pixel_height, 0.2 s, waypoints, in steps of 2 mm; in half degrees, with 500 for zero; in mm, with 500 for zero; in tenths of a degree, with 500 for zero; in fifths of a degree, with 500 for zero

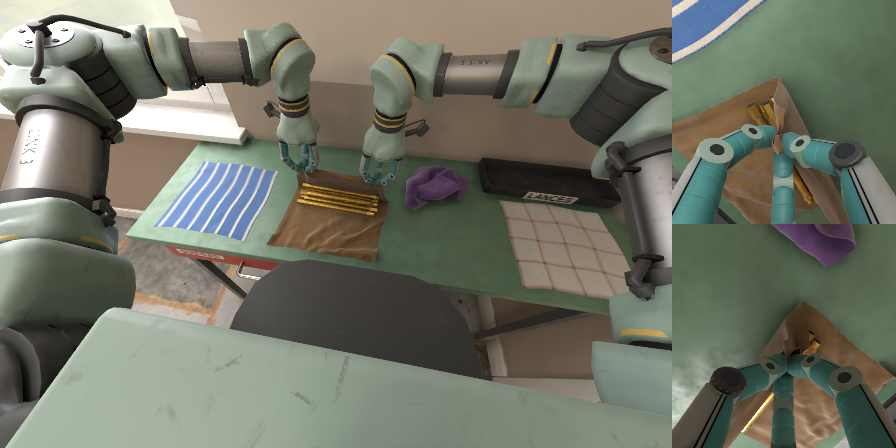R 103 404 410, 1 100 4, -16 4 -99, 1, tips 0 -5 148, 6 7 147, -10 5 148. L -81 396 447, 0 100 3, 16 -3 99, 4, tips 0 4 144, 12 -8 148, -11 -7 148. Base. Head 10 56. Camera 1245, 0 83 56, 100 0 0

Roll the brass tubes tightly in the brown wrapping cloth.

R376177421500500500546t500532476i465477464m539478464 L303164425500500500496t500497498i497503499m502502499 B500500500
